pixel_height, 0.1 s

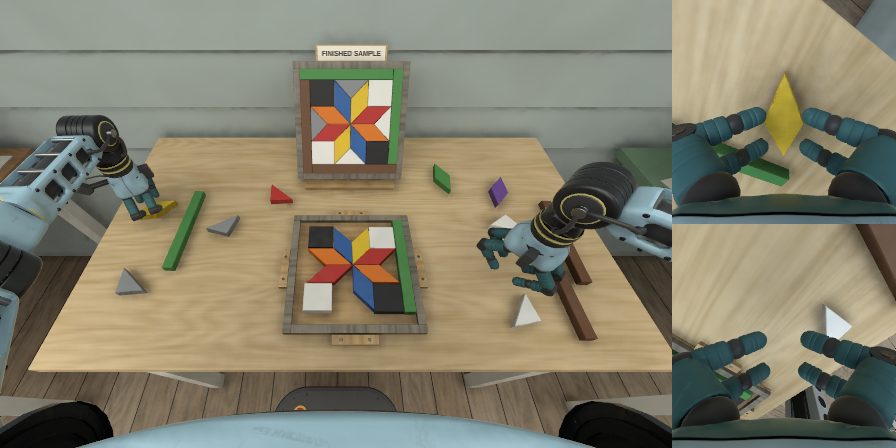R 327 492 233, 0 100 0, 69 0 -72, 29, tips 19 -23 109, 19 22 110, -19 22 109, -19 -22 109. L -458 549 431, 0 100 0, -48 0 88, 31, tips 19 24 109, 19 -23 109, -19 -24 109, -19 24 109. Base. Head 0 55. Camera 568, 0 82 57, 100 0 0

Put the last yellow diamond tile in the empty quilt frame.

R505270076500500500499i500500500m500500500r500501500 L154210008500500500499t500500500i500500500m500500500r500500500 B500500500
